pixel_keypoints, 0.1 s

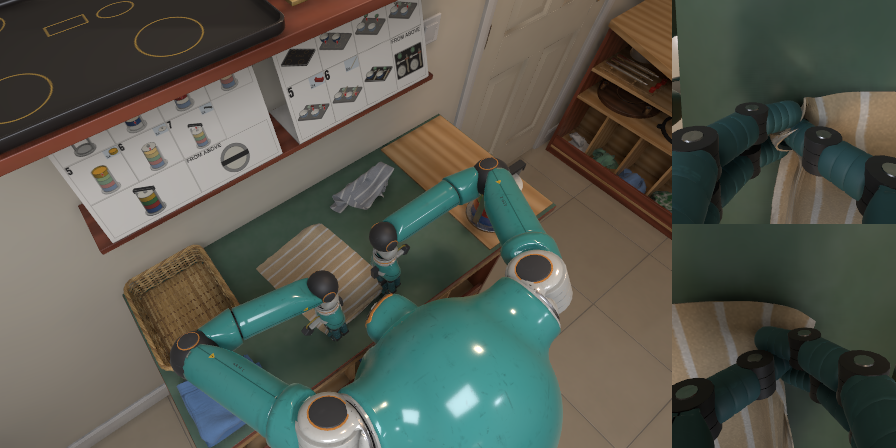R 141 177 1224, 11 63 77, 65 54 -53, 0, tips 0 -2 144, 12 -8 142, -12 4 146. L -6 286 1157, 11 62 78, -66 -54 52, 0, tips 0 8 144, 12 2 144, -12 -3 147. Base. Camera 1148, -3 -56 -83

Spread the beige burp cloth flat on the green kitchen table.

R551562498549594497554600496t500527480i500487491m500477487 L494631498497661496502668496t500472482i500517489m500524485 B500500500
